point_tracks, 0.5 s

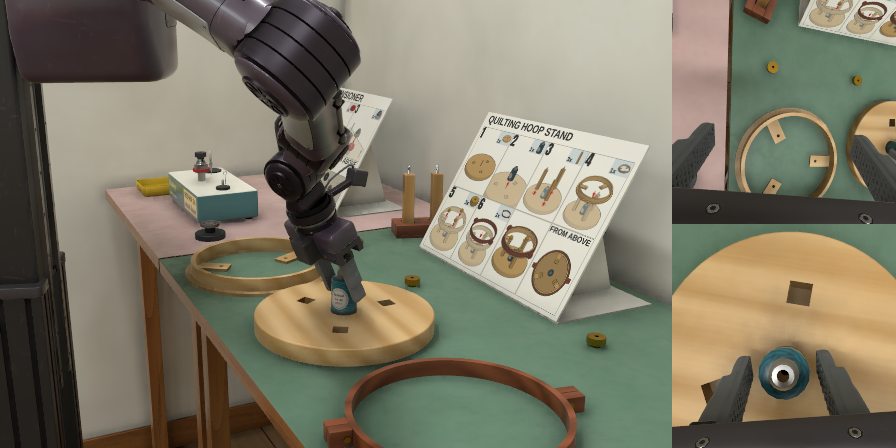R 12 93 1152, 32 80 51, 64 21 -74, 51. L -98 -271 1493, 41 91 11, 36 -5 -93, 110. Base. Camera 471, 0 -96 -27
0: (315.9, 221.0, 1.092)
1: (327.8, 279.2, 1.179)
2: (358.5, 292.2, 1.126)
10: (257.9, 24.5, 1.481)
11: (294.5, 74.6, 1.433)
12: (274.5, 89.7, 1.554)
base: (0.000, 0.000, 0.000)

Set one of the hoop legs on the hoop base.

0: (310.9, 211.1, 1.081)
1: (323.0, 270.5, 1.169)
2: (354.3, 283.4, 1.116)
10: (271.6, 32.9, 1.490)
11: (304.5, 86.2, 1.462)
12: (291.3, 94.6, 1.547)
